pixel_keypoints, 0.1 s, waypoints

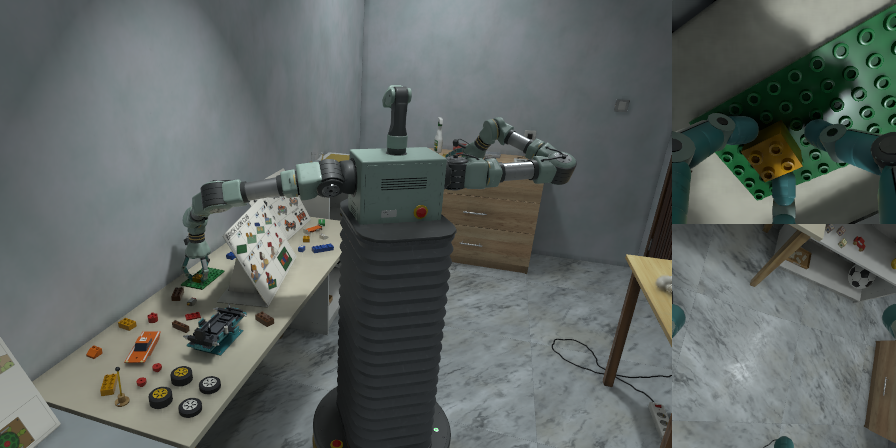R 499 -218 1953, -40 58 71, 54 -47 70, 142, tips 0 -82 147, 71 41 147, -71 41 147. L -531 202 1855, -3 94 35, 32 -32 89, 39, tips 0 25 146, 26 -15 146, -24 -14 145. Base. Camera 901, 2 -93 -37

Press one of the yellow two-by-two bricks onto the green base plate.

R638389500612431500627408500 L361523495369560499357571489t500511501i506494502m490493503 B501500500
